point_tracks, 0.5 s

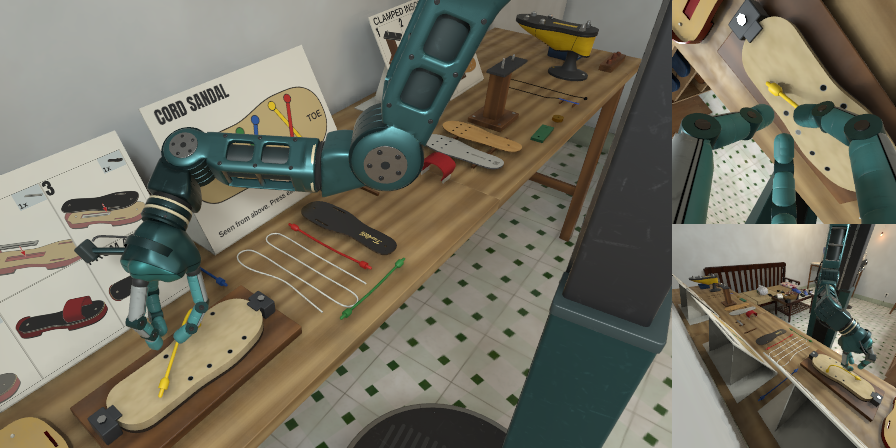R -234 149 709, -5 95 31, 37 -27 89, 21, tips 0 -19 152, 16 9 152, -16 9 152. Base. Camera 669, -1 -79 -62
0: (159.9, 249.7, 0.672)
1: (154.3, 338.3, 0.691)
2: (174.1, 324.9, 0.727)
3: (0.000, -0.019, 0.152)
4: (0.016, 0.009, 0.152)
5: (-0.016, 0.009, 0.152)
base: (0.000, 0.000, 0.000)

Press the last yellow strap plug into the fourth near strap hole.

0: (161.6, 272.1, 0.684)
1: (154.6, 362.4, 0.691)
2: (169.2, 348.9, 0.730)
3: (0.000, -0.018, 0.152)
5: (-0.015, 0.009, 0.153)
